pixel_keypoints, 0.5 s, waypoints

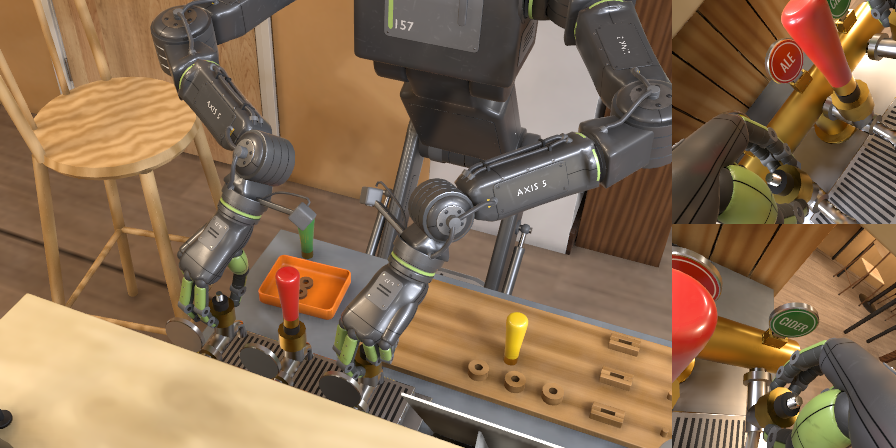R -159 116 1154, 2 76 65, -75 44 -49, 29, tips 14 25 124, 25 68 125, 5 69 125, -10 42 56, -22 42 51. L 41 171 1082, 1 75 66, 74 -45 50, 29, tips 17 -25 125, 24 -69 126, 6 -69 125, -10 -42 56, -22 -42 51. Base. Camera 985, -2 -76 -65

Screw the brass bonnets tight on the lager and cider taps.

R375527499398622489373624509t507528490i496485495m501485494r500500500l501499500 L532599498544693488518696510t498470489i498516495m500514495r500500500l501502501 B500501500
